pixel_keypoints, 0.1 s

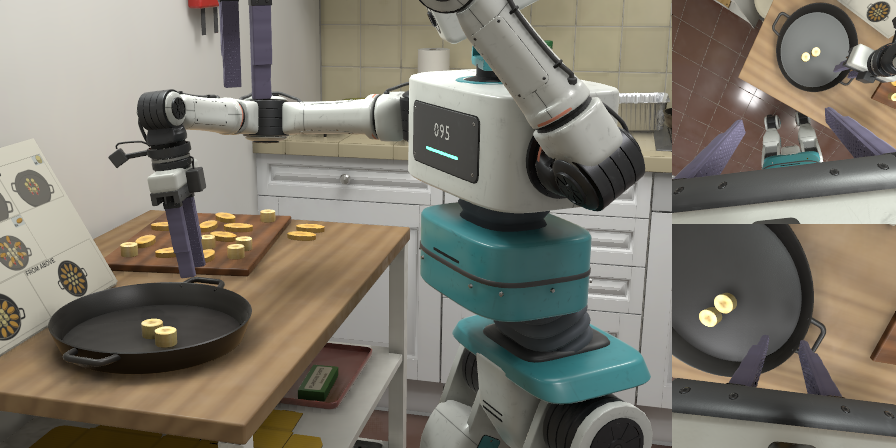R -237 67 1562, 15 96 23, 13 -25 96, 48. L -122 -190 1288, 1 97 26, -37 -24 90, 128. Base. Camera 556, -1 -97 -26

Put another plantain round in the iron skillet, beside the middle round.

R353444530362554532369537531 L407156500395282500426299500 B500500500
